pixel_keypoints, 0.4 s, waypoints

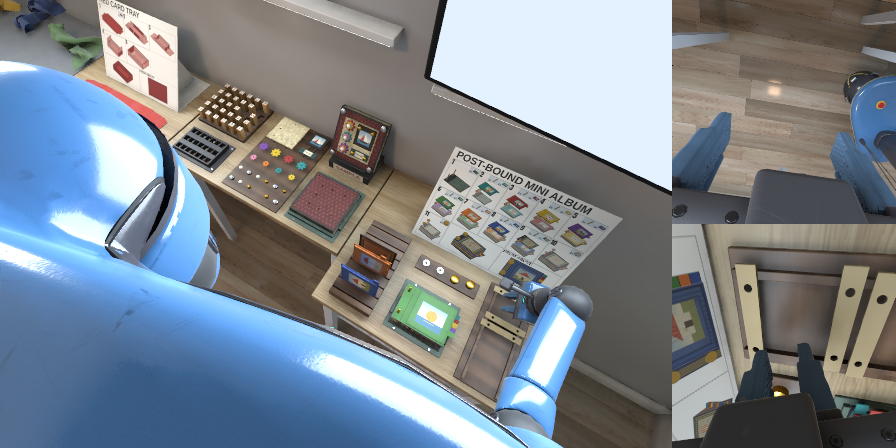R 470 214 885, -4 23 97, -34 91 -23, 26. L -467 -93 887, 0 47 88, 84 47 -25, 94. Base. Camera 938, 0 -47 -88

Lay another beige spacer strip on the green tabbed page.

R706582530683592519679613510 B500500500
